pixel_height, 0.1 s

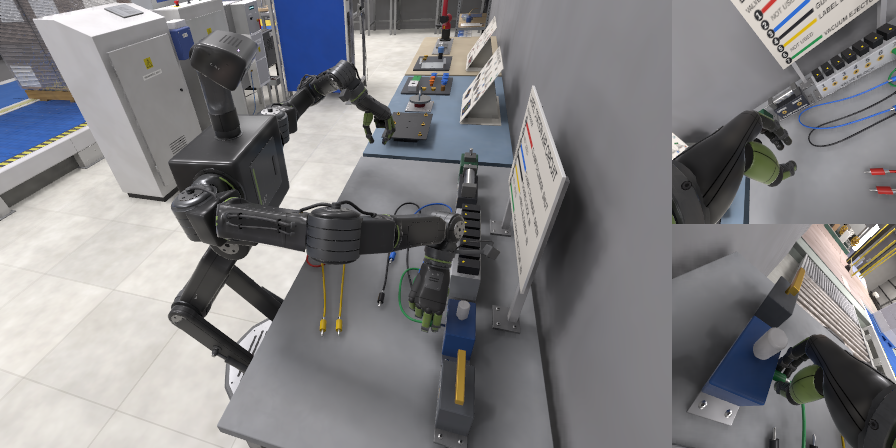R 166 693 510, -4 100 1, -38 0 -93, 9, tips 13 35 124, 24 59 126, 5 59 126, -10 43 56, -22 41 51. L 96 495 1063, 0 100 -1, -99 0 14, 24, tips 15 -28 124, 24 -66 126, 6 -67 125, -10 -40 66, -22 -39 60. Base. Camera 749, -5 61 79, 100 8 0

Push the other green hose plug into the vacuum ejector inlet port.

R432321057500500499491t505524491i498487495m500488494r500500500l501499501 L377138254t500500500i499500500m500500500r500500500l501500500 B500500500
